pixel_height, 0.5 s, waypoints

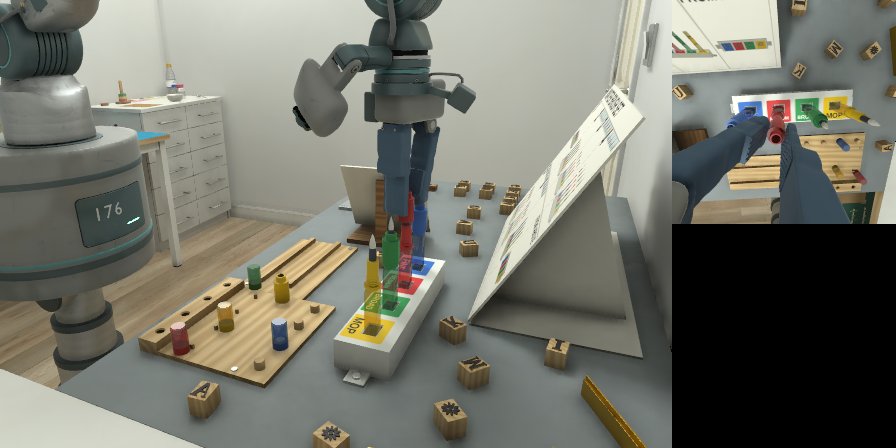R 73 186 583, -1 100 -1, -71 -1 -71, 20. Base. Camera 336, -1 34 94, 100 2 0

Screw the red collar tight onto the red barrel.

R398204148500500500494 B500500500
